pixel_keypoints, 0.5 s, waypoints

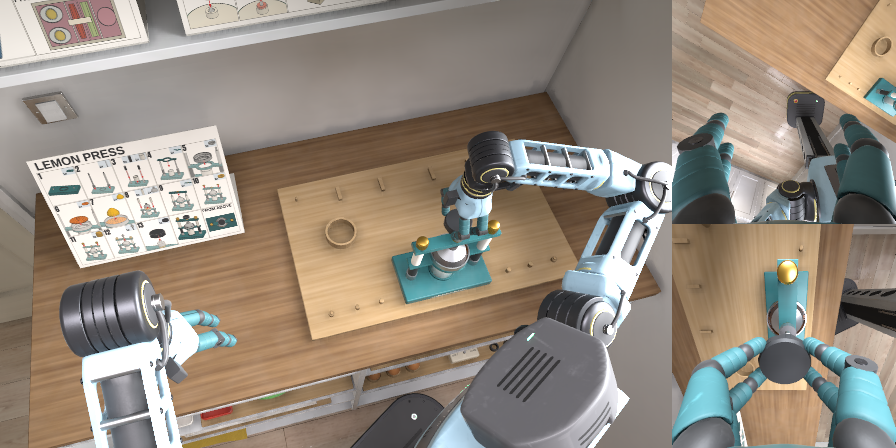R 249 -8 1018, -2 45 89, 25 87 -44, 36, tips 19 -26 130, 19 27 131, -19 28 131, -19 -26 130. L -201 182 649, 0 46 89, 72 -61 32, 112, tips 19 66 131, 19 -66 131, -19 -66 131, -19 66 131. Base. Camera 2047, 0 -46 -89

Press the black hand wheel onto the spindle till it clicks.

R639458518622488513629515519t499521493i501466485m501465485r501532486 L313672501
